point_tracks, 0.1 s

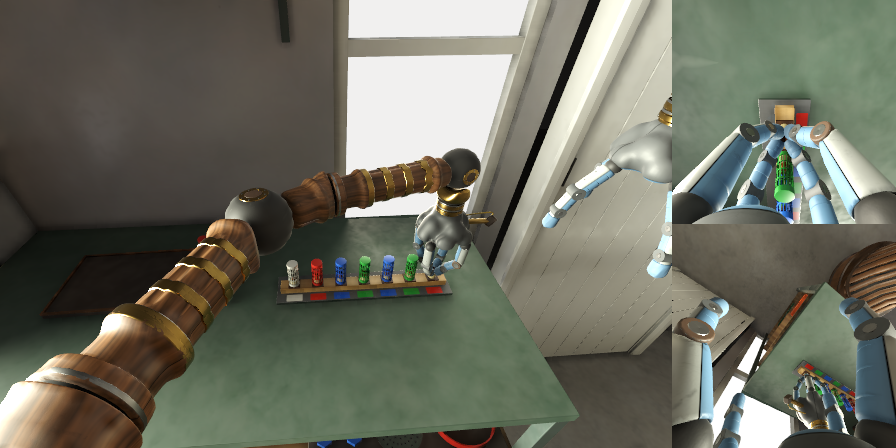R 496 -1 573, 0 80 61, -99 -6 8, 195, tips 0 -110 179, 109 0 179, 0 109 179, -109 0 179. L 252 110 835, 0 79 61, 75 40 -52, 7, tips 0 13 179, 12 0 179, -1 -14 179, -14 0 178. Base. Camera 658, 0 -79 -61
0: (656.2, 160.2, 0.500)
1: (681.6, 225.9, 0.564)
2: (551.6, 218.6, 0.581)
3: (0.000, -0.110, 0.179)
4: (0.109, 0.000, 0.179)
5: (0.000, 0.109, 0.179)
6: (-0.109, 0.000, 0.179)
10: (442.2, 229.5, 0.762)
11: (437.7, 268.3, 0.828)
12: (428.2, 263.5, 0.842)
13: (0.000, 0.013, 0.179)
14: (0.012, 0.000, 0.179)
15: (-0.001, -0.014, 0.179)
16: (-0.014, 0.000, 0.178)
base: (0.000, 0.000, 0.000)

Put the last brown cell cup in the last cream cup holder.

0: (656.3, 160.1, 0.500)
1: (681.7, 225.9, 0.564)
2: (551.7, 218.6, 0.582)
10: (442.1, 229.7, 0.762)
11: (436.4, 268.0, 0.830)
12: (429.3, 264.3, 0.841)
13: (0.000, 0.012, 0.178)
14: (0.011, 0.000, 0.178)
15: (-0.001, -0.013, 0.178)
16: (-0.013, 0.000, 0.178)
